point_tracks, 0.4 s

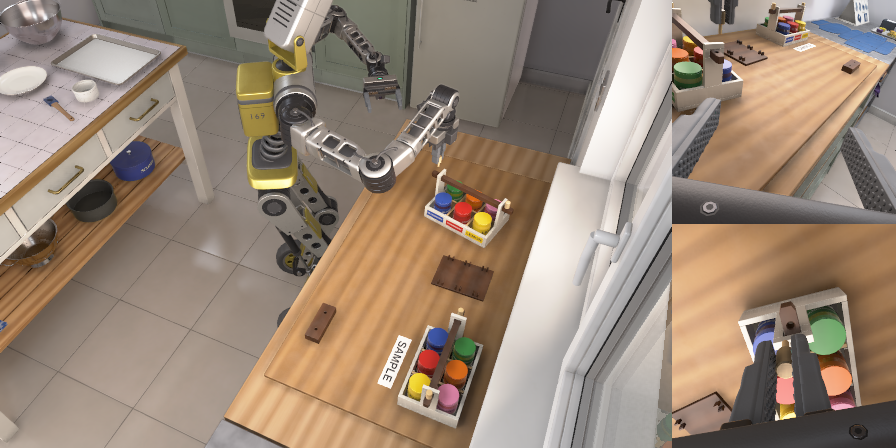R 301 -197 1693, 4 68 73, 66 -57 49, 12. L 159 -382 1864, 11 84 -53, -99 11 -4, 90. Base. Camera 1328, -4 -67 -74
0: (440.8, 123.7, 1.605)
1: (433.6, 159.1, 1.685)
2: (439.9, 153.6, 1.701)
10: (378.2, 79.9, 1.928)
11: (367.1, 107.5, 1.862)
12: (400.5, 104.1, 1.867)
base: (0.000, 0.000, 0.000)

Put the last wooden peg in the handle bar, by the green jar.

0: (441.6, 123.2, 1.608)
1: (435.6, 157.5, 1.691)
2: (439.5, 154.0, 1.701)
10: (378.1, 79.9, 1.928)
11: (367.1, 107.6, 1.862)
12: (400.4, 104.2, 1.867)
